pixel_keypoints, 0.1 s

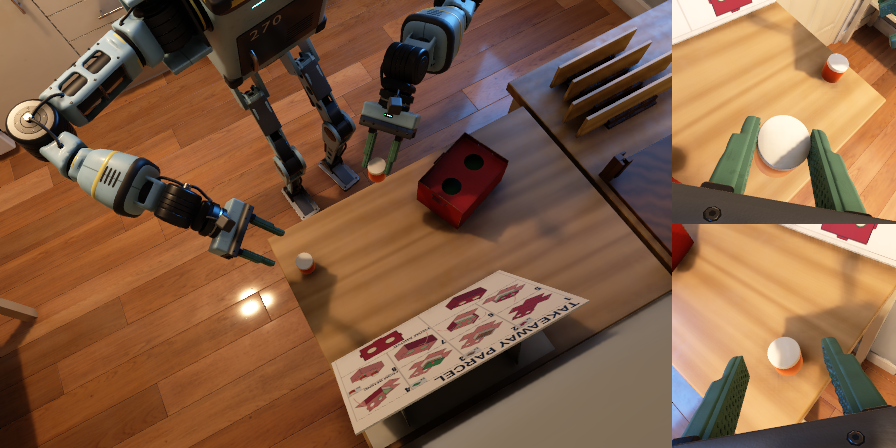R -132 48 991, 81 39 43, -25 90 -35, 58. L 86 -123 991, -24 91 34, -91 -33 25, 38. Base. Camera 1038, -11 -39 -91

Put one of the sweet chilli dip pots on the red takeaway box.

R385499500 L576303499549385497573394499
